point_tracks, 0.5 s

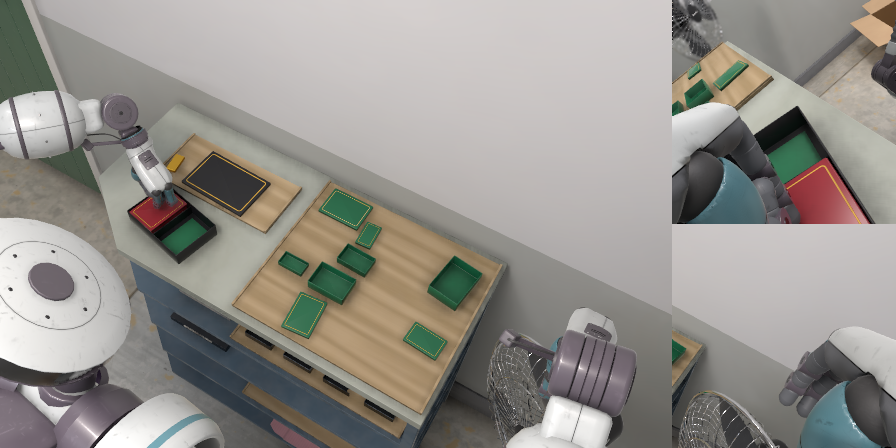R 344 216 1025, -3 58 82, 61 -64 47, 76, tips 22 10 153, 30 107 155, 6 106 155. L -441 -52 1680, -3 58 81, -72 -58 39, 0, tips 29 -54 100, 27 -55 151, 8 -54 93. Base. Camera 2267, 3 -58 -81
0: (587.3, 329.2, 0.927)
1: (546.7, 388.4, 1.003)
2: (574.9, 341.8, 1.048)
3: (0.022, 0.010, 0.153)
4: (0.030, 0.107, 0.155)
5: (0.006, 0.106, 0.155)
10: (148.9, 171.4, 1.582)
11: (155.7, 200.0, 1.684)
12: (160.7, 204.6, 1.676)
13: (0.029, -0.054, 0.100)
14: (0.027, -0.055, 0.151)
15: (0.008, -0.054, 0.093)
base: (0.000, 0.000, 0.000)

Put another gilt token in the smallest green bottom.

0: (587.3, 329.2, 0.927)
1: (546.6, 388.4, 1.003)
2: (574.9, 341.8, 1.048)
4: (0.030, 0.106, 0.155)
5: (0.006, 0.106, 0.154)
10: (148.1, 169.0, 1.575)
11: (155.1, 197.8, 1.677)
12: (160.1, 202.4, 1.669)
13: (0.030, -0.055, 0.100)
14: (0.026, -0.059, 0.153)
15: (0.008, -0.053, 0.093)
